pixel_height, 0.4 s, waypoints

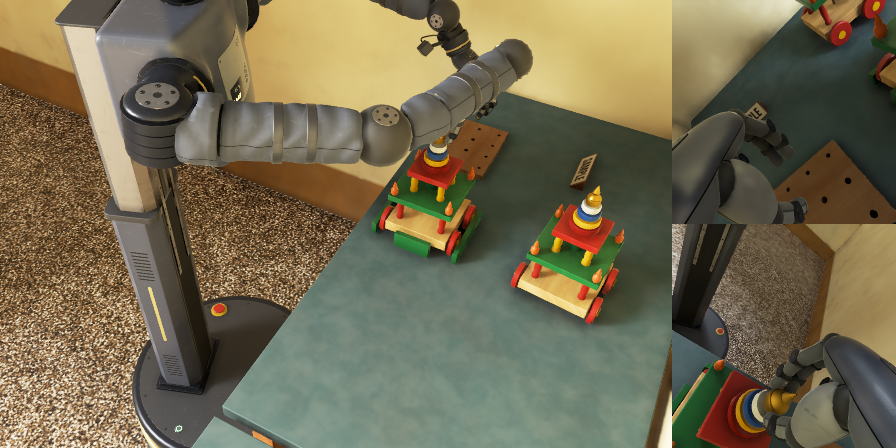R 208 842 1075, 0 100 0, -85 0 52, 22, tips 16 28 125, 24 65 126, 6 66 125, -10 40 66, -21 39 60. L 312 949 1309, 0 100 0, -79 0 61, 40, tips 15 -19 124, 24 -74 125, 7 -74 125, -10 -40 66, -22 -39 59. Base. Camera 1101, 0 71 70, 100 0 0

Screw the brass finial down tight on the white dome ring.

R439134259500551500482t500510497i499494498m500497498r500500498l500501497 L468108152500500500499t500500500i500500500m500500500r500500500l501500500 B500500500
